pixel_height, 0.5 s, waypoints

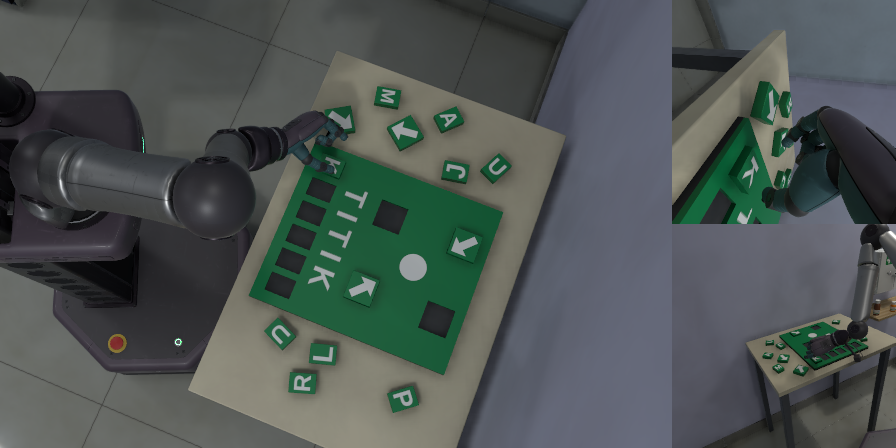R -4 1339 460, 70 66 -27, 36 1 93, 35, tips 15 13 125, 15 81 126, 6 44 72, -10 40 62, -21 39 56. Base. Camera 1395, 0 97 23, 100 0 0

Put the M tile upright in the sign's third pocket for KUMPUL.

R382093049501483502501t500500500i500500500m500500501r500500504l501500504 B500500500
